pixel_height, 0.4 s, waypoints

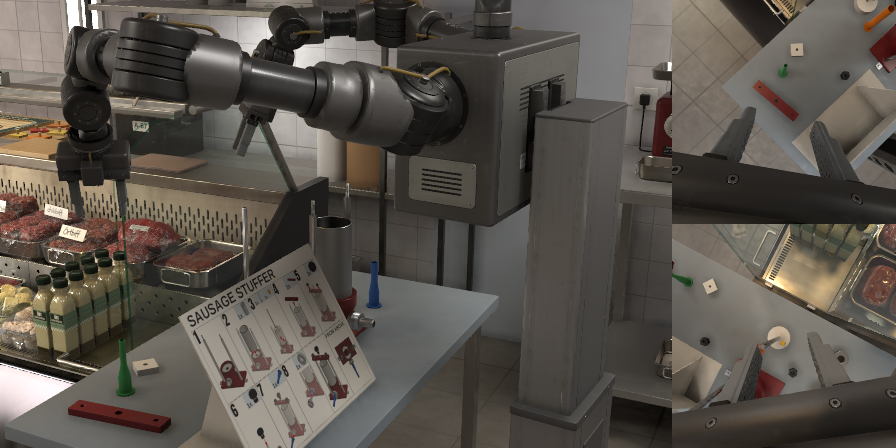R -215 448 2040, -37 92 -9, -23 0 97, 50. L -392 430 1497, -5 93 37, 99 0 13, 60. Base. Camera 842, 0 29 96, 100 0 0

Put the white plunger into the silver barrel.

R243202281502500492500 L100207412 B500500500
